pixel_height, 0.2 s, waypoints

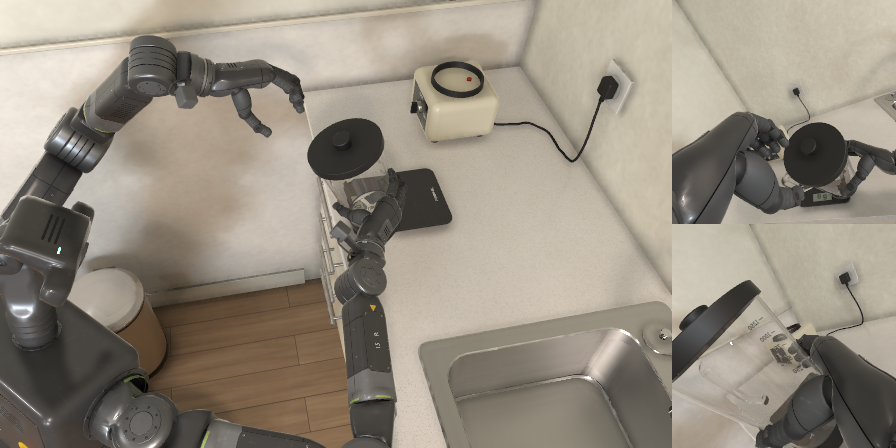R 52 828 764, -37 28 89, 84 -31 45, 96, tips 15 -9 123, 19 115 118, 2 112 122, -14 110 119, -28 108 100. L -92 638 759, 49 87 -1, -79 43 -44, 53, tips 15 -13 125, 21 -80 125, 4 -81 125, -12 -81 122, -27 -84 109. Camera 970, 0 77 64, 100 0 0

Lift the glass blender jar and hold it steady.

R353186146500495497497t504549499i500484505m502484502r502490503l500501499 L291116334511500504501t500500500i500500500m500500500r500499500l500500500
